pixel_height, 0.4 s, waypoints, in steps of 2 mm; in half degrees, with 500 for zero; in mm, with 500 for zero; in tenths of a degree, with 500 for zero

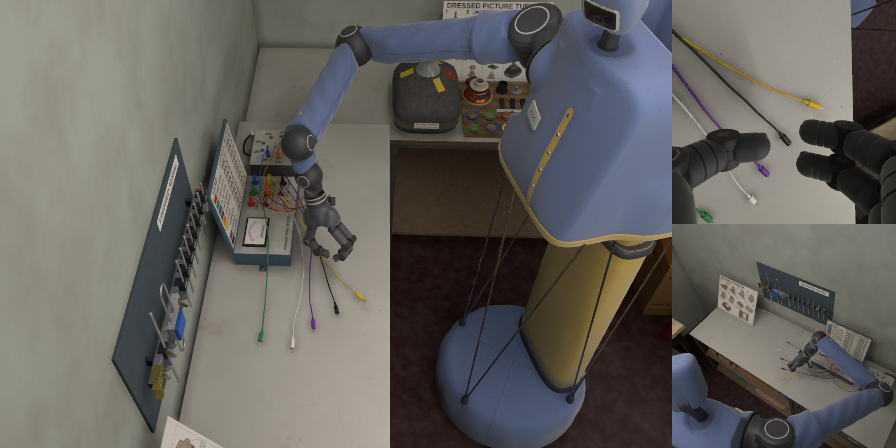R -35 1588 1185, 23 90 -36, 85 -36 -37, 22, tips 0 -23 159, 15 22 160, -15 22 160. Base. Camera 2503, -1 77 64, 100 2 0

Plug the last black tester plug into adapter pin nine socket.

R336280449523453528500t500500500i500501500m500500500
